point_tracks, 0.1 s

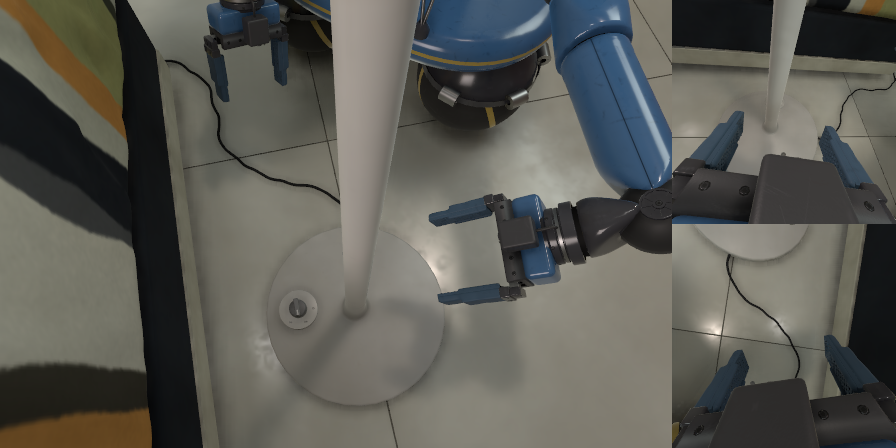R -137 -229 703, -3 71 71, -82 39 -42, 94. L 140 42 547, -82 22 52, -3 -94 35, 94. Camera 806, -3 -35 -94
0: (242.0, 4.1, 0.618)
1: (281.8, 74.1, 0.726)
2: (218.6, 91.5, 0.679)
10: (546.7, 236.7, 0.485)
11: (439.6, 214.7, 0.567)
12: (450.5, 300.9, 0.527)

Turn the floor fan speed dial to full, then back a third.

done
